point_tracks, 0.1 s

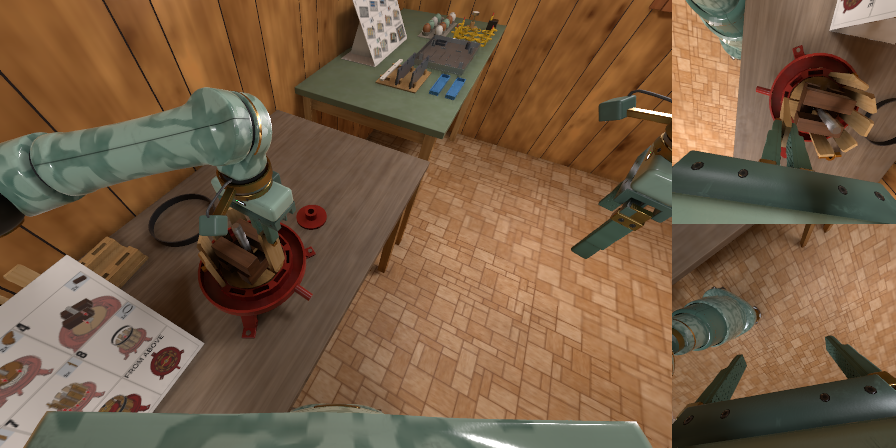R 376 -1 385, -1 60 80, 72 -55 42, 110. L -119 16 471, 0 59 81, -86 -41 30, 9. Base. Camera 630, 0 -61 -80
0: (687.1, 155.3, 0.289)
1: (583.2, 249.7, 0.358)
2: (611.9, 198.9, 0.413)
10: (248.9, 183.4, 0.374)
11: (260.3, 229.0, 0.475)
12: (273.3, 235.9, 0.467)
base: (0.000, 0.000, 0.000)

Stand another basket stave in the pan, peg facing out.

0: (687.1, 155.5, 0.289)
1: (583.3, 249.8, 0.358)
2: (611.9, 199.1, 0.412)
10: (249.0, 184.9, 0.378)
11: (262.2, 231.1, 0.477)
12: (271.1, 235.9, 0.471)
